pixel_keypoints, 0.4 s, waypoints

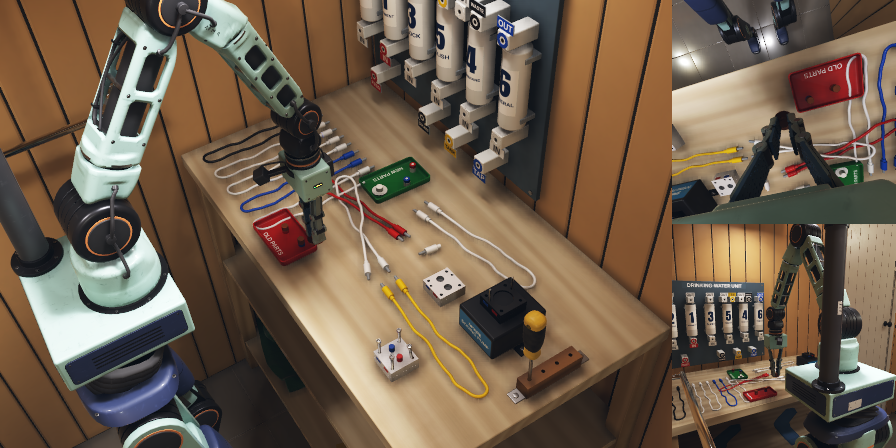R -41 12 1553, 10 71 70, -49 -58 65, 14. Base. Camera 2037, -9 -71 -70

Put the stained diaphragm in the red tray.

R433433534444503536440495530 B500500500
